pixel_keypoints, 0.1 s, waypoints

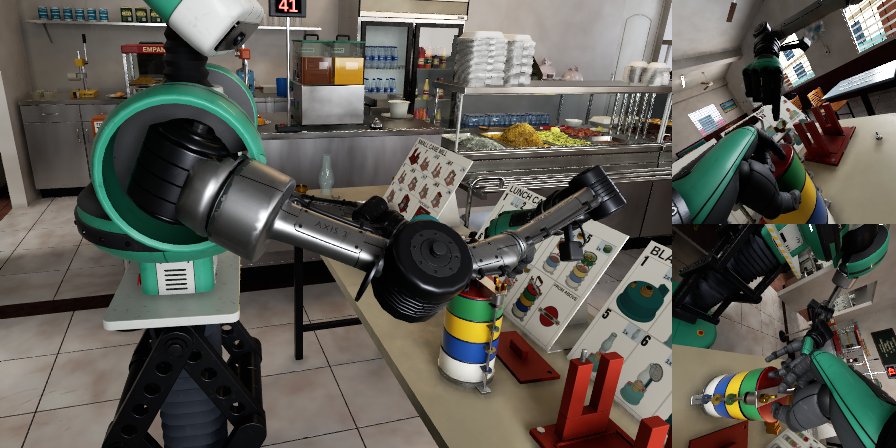R 293 80 888, 10 70 70, -91 -21 35, 6, tips 15 32 125, 16 61 126, 7 43 74, -9 40 66, -21 39 59. L 217 125 965, 36 93 -7, -80 34 49, 29, tips 15 -16 125, 15 -77 125, 6 -43 74, -10 -41 66, -22 -39 59. Base. Camera 646, 2 -94 -35

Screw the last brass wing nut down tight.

R677499496674569502656566500t498499500i500501500m500500500r500500500l500500500 L590514503602606502618600511t500500500i501514498m500500500r500500499l500500499 B500500500
